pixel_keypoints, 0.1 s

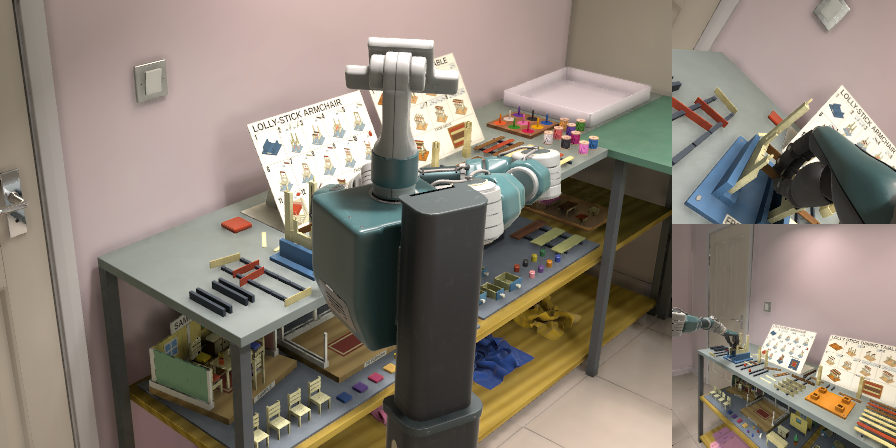R -28 8 2161, -15 74 66, -73 -53 43, 0, tips 14 41 124, 24 54 125, 6 53 126, -10 43 56, -22 42 51. Base. Camera 1037, 1 -90 -43

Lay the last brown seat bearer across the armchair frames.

R492445499489510500482503500t502516494i498494498m500491495r500500500l501499501
